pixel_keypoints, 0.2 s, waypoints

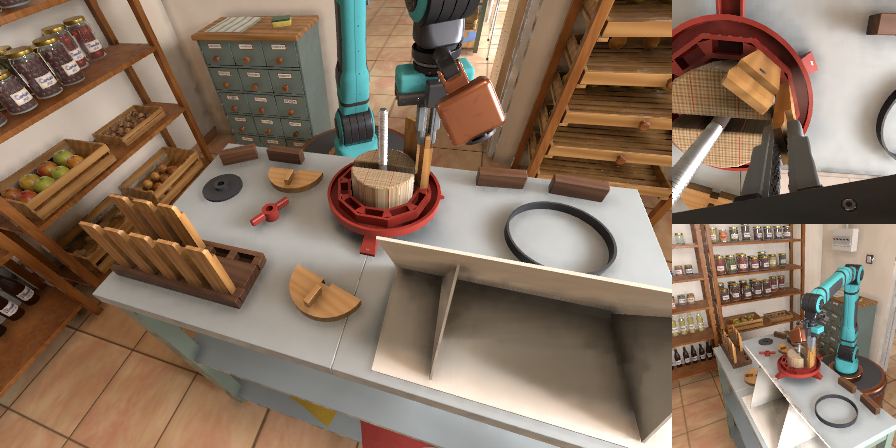R 161 -158 576, 10 67 73, 99 -7 -8, 8. Camera 508, -10 -67 -74

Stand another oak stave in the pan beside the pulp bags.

R596267502575371503602367500
